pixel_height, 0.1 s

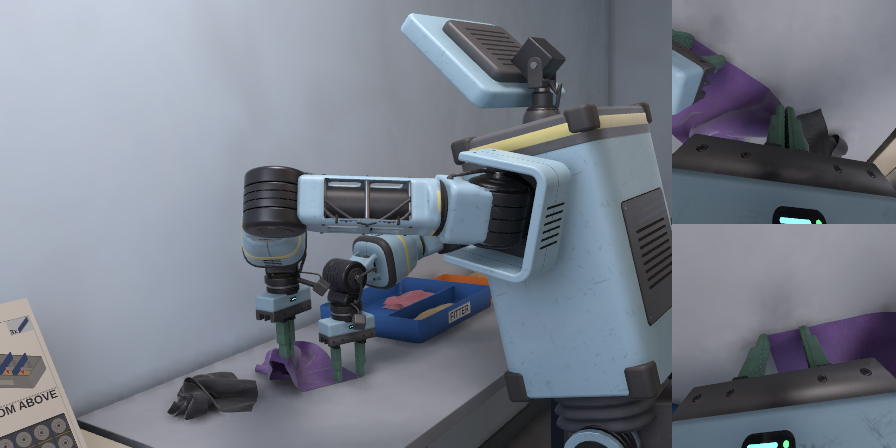R 3 521 1449, 0 100 0, -86 0 -50, 43. L -117 436 1358, 0 100 1, -61 0 -79, 2. Base. Camera 534, -1 14 99, 100 5 0

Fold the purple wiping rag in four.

R347374011500500500490 L285349099500500500498 B500500500
